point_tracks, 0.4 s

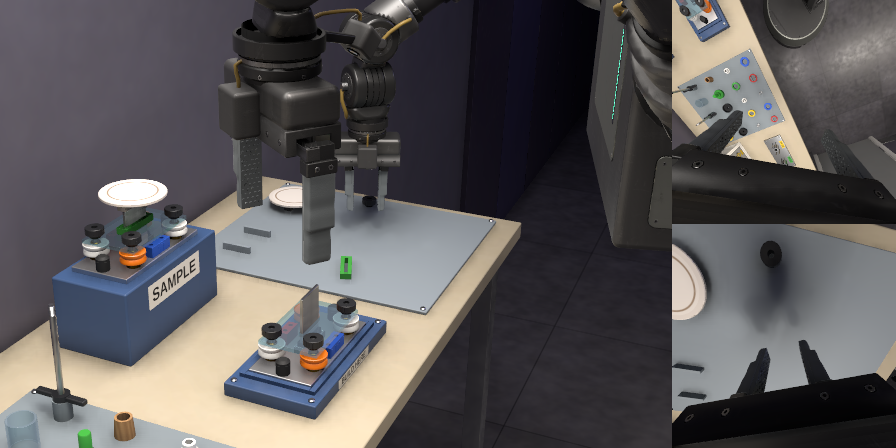R 51 -37 1742, -1 92 40, 100 1 0, 41. L -44 -5 817, -1 91 41, 49 36 -79, 110. Camera 728, 1 -91 -41
0: (365.9, 134.7, 1.694)
1: (346.6, 201.3, 1.742)
2: (382.5, 201.5, 1.742)
10: (278.7, 71.6, 0.768)
11: (318.5, 248.2, 0.765)
12: (246.4, 189.8, 0.869)

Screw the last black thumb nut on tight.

0: (369.8, 124.1, 1.785)
1: (351.8, 189.1, 1.827)
2: (384.6, 186.2, 1.841)
10: (278.2, 72.4, 0.767)
11: (318.1, 249.0, 0.765)
12: (246.1, 190.5, 0.868)
